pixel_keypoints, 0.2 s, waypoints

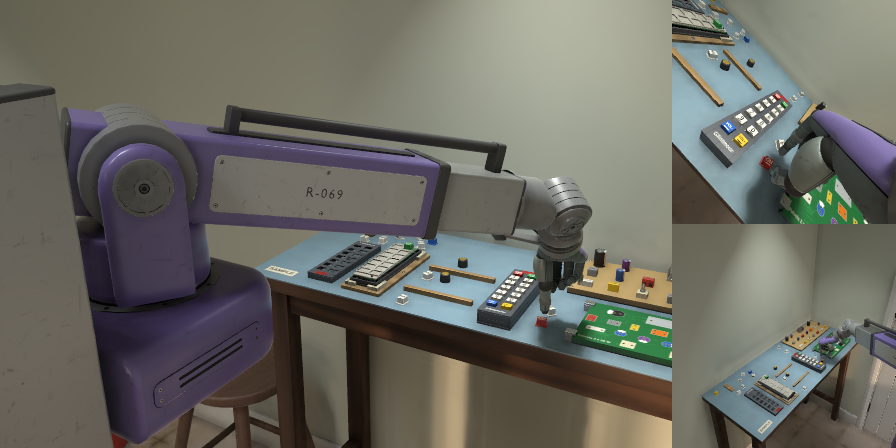R 346 126 1139, 3 94 34, 36 -32 88, 4, tips 15 32 122, 16 64 122, 6 37 87, -8 31 78, -18 32 71. Base. Camera 559, -3 -94 -34

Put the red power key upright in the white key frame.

R713522504706629502708618506t500500500i500500500m500500500r500500500l500500500 B500500500
